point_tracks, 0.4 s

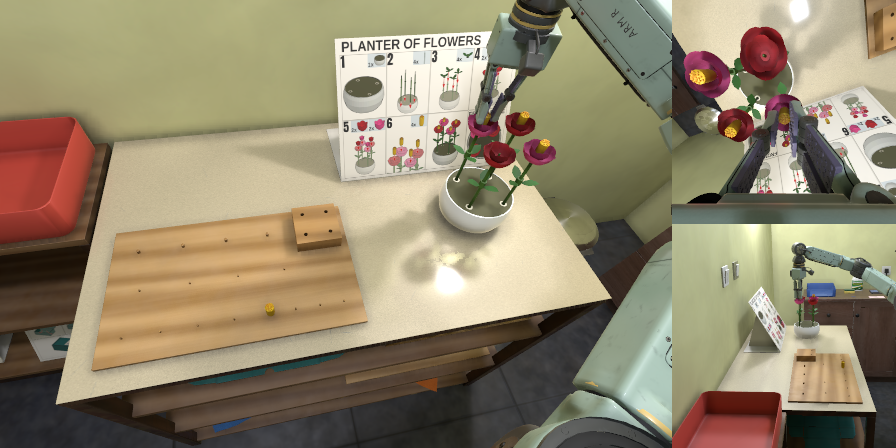R 272 -203 633, -5 58 81, -99 -16 5, 13. Base. Camera 629, 6 -58 -81
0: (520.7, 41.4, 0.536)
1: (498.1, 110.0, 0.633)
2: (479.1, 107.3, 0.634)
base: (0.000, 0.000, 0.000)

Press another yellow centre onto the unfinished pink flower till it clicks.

0: (519.1, 44.7, 0.540)
1: (493.3, 111.9, 0.637)
2: (481.7, 110.2, 0.638)
